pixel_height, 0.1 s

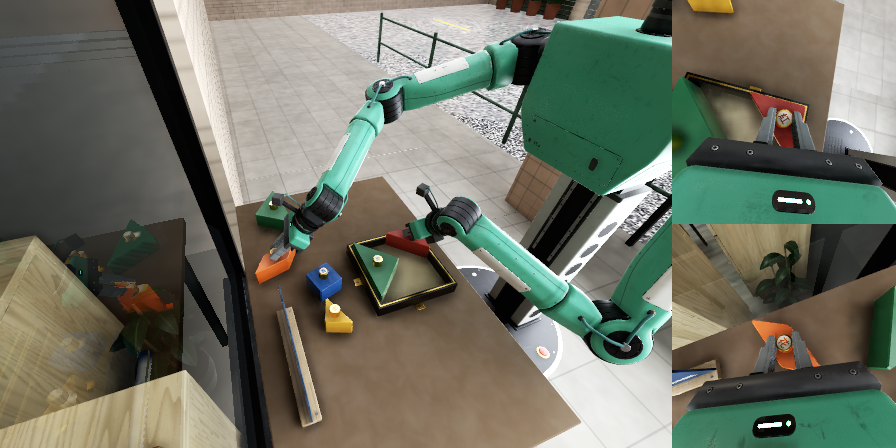R -167 610 543, -66 74 -8, -12 -1 99, 24. L 216 603 615, -26 77 58, 91 -1 42, 24. Base. Camera 682, 0 68 73, 100 0 0

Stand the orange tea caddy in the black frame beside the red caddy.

R274250072500500500476 L411230079500500500514 B500500500
